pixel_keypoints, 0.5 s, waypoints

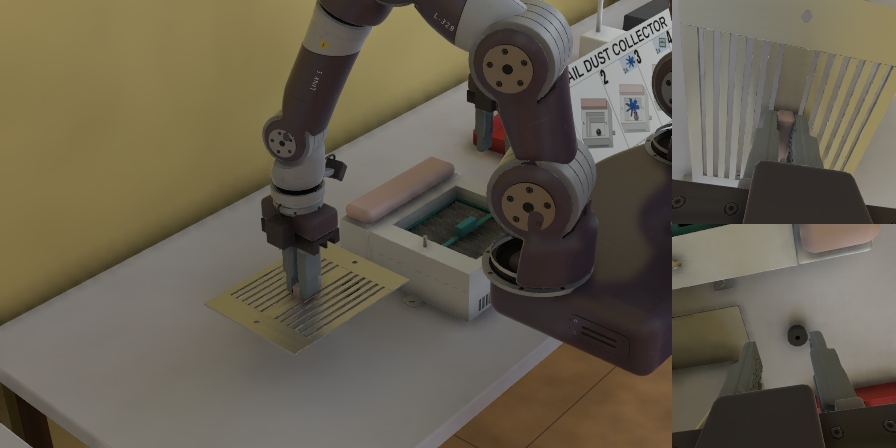R 259 -123 1785, 3 87 50, -73 -32 60, 44. L -44 79 1485, 3 86 51, -73 -33 60, 13. Base. Camera 924, -4 -86 -51

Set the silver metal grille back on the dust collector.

R669311529682419530650402529 L543370532539484528550491534 B500499500
